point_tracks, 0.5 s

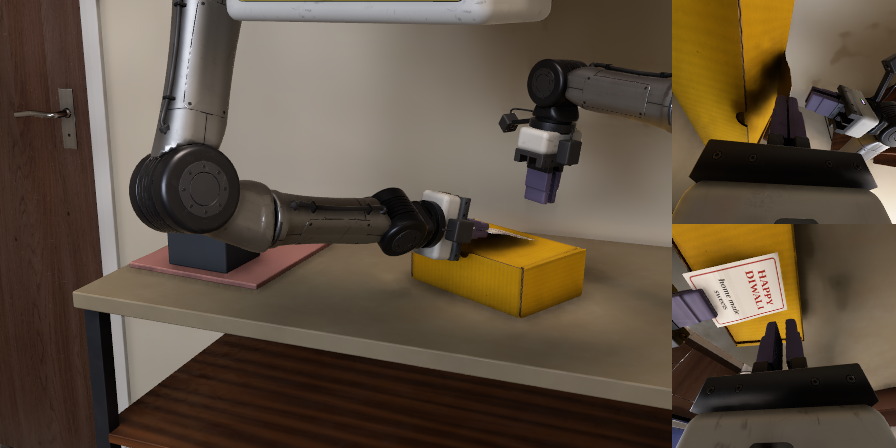R 322 -48 1249, -10 95 29, 78 -11 62, 9. L 213 6 1223, 76 5 64, 18 -98 -13, 0. Base. Camera 451, 0 -96 -27
0: (552.8, 117.2, 1.214)
1: (533.8, 193.4, 1.240)
2: (545.0, 191.8, 1.258)
10: (419.2, 222.8, 1.146)
11: (474.4, 220.4, 1.222)
12: (471.8, 233.2, 1.225)
base: (0.000, 0.000, 0.000)

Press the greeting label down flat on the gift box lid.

0: (520.9, 146.3, 1.253)
1: (508.7, 220.9, 1.275)
2: (520.4, 218.4, 1.293)
10: (426.3, 212.5, 1.151)
11: (475.8, 231.2, 1.230)
12: (470.8, 243.9, 1.229)
